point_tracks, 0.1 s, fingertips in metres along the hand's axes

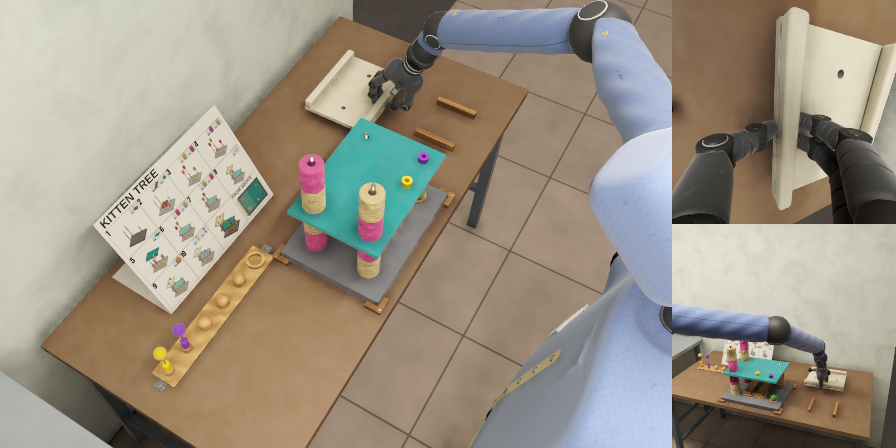R 141 -354 1999, -34 34 88, -78 -62 -6, 18, tips 0 -19 176, 15 21 178, -15 22 178. Base. Camera 1501, -1 -56 -83
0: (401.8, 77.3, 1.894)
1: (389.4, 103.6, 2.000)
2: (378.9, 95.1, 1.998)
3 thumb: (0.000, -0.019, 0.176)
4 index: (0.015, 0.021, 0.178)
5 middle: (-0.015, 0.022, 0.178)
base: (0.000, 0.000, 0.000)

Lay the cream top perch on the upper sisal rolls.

0: (402.6, 73.0, 1.879)
1: (387.5, 97.6, 1.985)
2: (381.0, 92.2, 1.983)
3 thumb: (0.000, 0.008, 0.163)
4 index: (0.015, -0.002, 0.169)
5 middle: (-0.015, 0.001, 0.170)
